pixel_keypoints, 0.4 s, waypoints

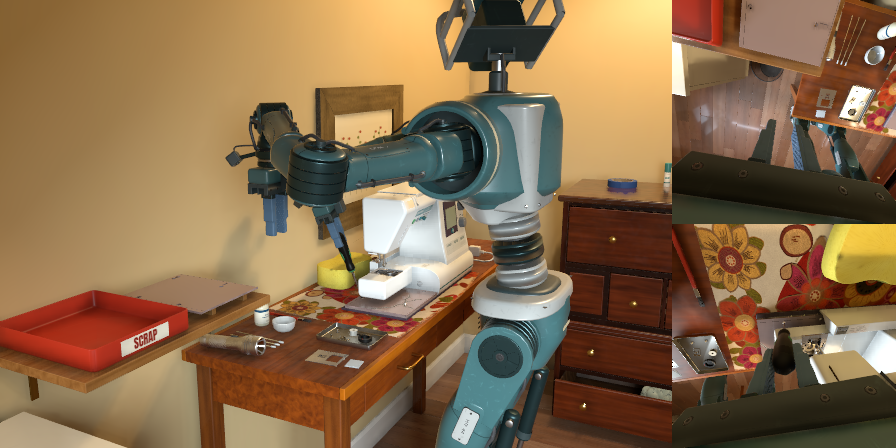R 12 46 1865, 34 91 21, 28 -32 91, 25. L -115 8 1324, 1 98 21, 51 -19 84, 23. Base. Camera 1382, -2 -98 -21

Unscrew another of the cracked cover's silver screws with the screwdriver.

R488462500503524506504521494 L438413500
